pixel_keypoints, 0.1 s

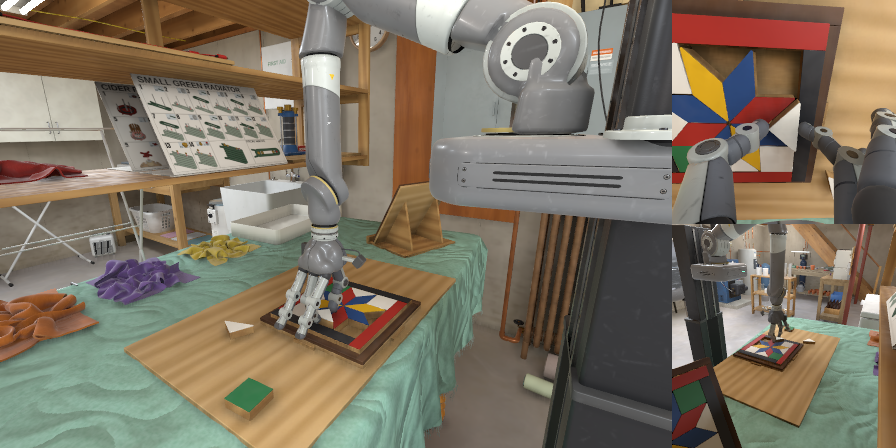R -27 200 793, -1 97 23, -59 18 -78, 39, tips 0 -33 176, 30 115 165, 0 29 178, -30 115 165. Base. Camera 1259, -2 -97 -26

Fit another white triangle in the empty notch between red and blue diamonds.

R488554501494620497481633504t500501500i500500500m500497499r500504496 B500500500
